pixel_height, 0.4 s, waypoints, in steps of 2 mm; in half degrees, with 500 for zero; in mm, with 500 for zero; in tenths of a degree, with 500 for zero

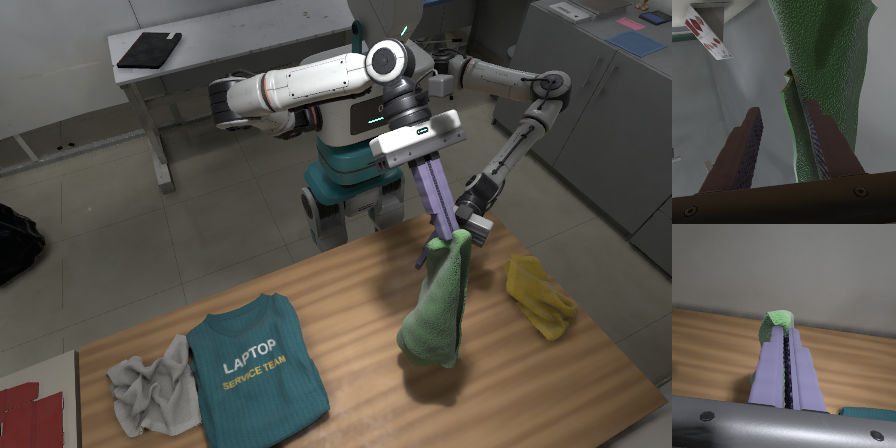R 156 470 358, 33 67 -67, -90 2 -43, 3. L 185 711 439, -57 7 -82, 82 -1 -57, 45. Base. Camera 1835, -2 78 62, 100 3 0

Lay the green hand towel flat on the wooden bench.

R447229683500500500497 L421288559501496501497
